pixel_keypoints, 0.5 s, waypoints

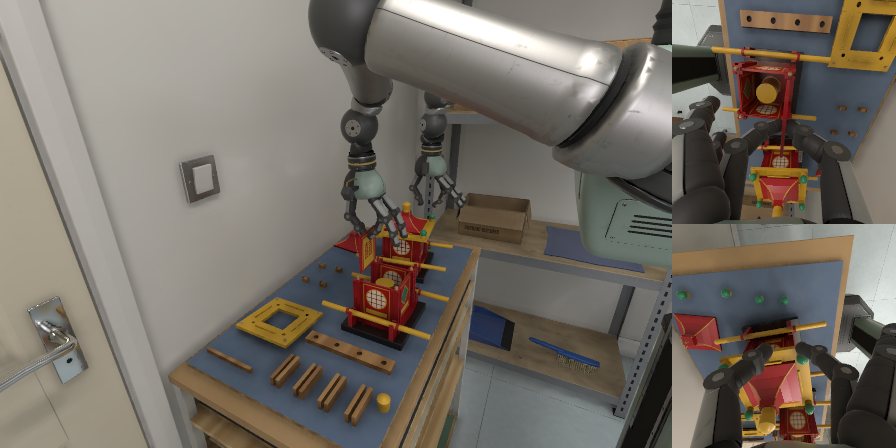R 286 -70 1075, 4 92 39, 86 17 -48, 26, tips 0 -23 145, 23 102 129, 0 21 147, -23 103 129. L 71 19 783, 10 93 35, -85 -10 51, 0, tips 0 9 144, 23 -78 145, 0 -7 146, -23 -78 145. Base. Camera 556, -5 -92 -39

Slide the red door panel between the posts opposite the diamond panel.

R593408500584463498596466502t500500500i500500500m500500500r500500501 L526444507t500482490i500500500m500529482r500500500 B500500500
